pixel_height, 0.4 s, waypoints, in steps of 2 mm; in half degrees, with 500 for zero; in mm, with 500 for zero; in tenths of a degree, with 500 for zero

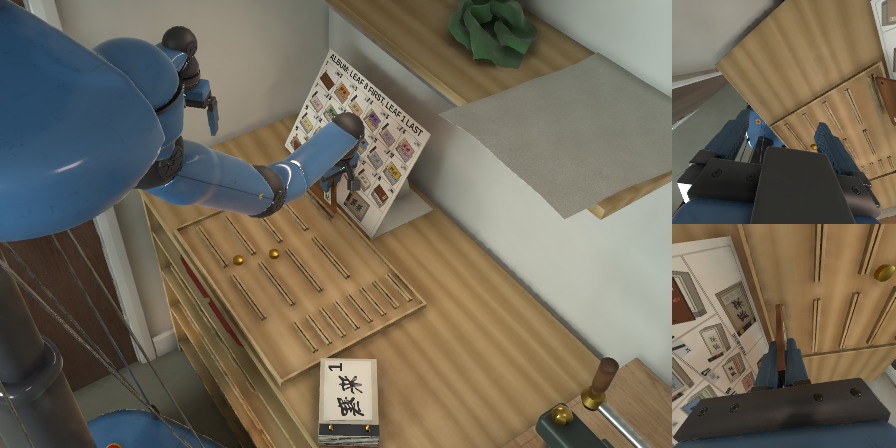R -7 1216 1320, -18 95 26, -82 0 -57, 11. L -330 1111 1407, 0 100 0, 98 0 -21, 94. Base. Camera 2136, 1 72 70, 100 -1 0

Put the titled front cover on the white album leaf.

R334187480474468479490 L192124513
